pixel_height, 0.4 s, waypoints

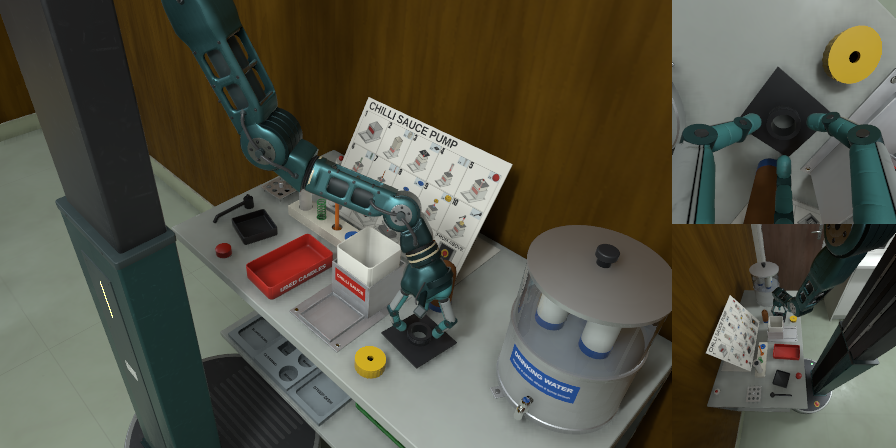R 171 844 756, 0 100 1, -71 0 71, 60, tips 0 -38 153, 33 19 153, -33 19 152. Base. Camera 907, 0 62 78, 100 -1 0

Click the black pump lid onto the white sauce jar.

R419331027500500499501t500500500i500501500m500501500 B500500500
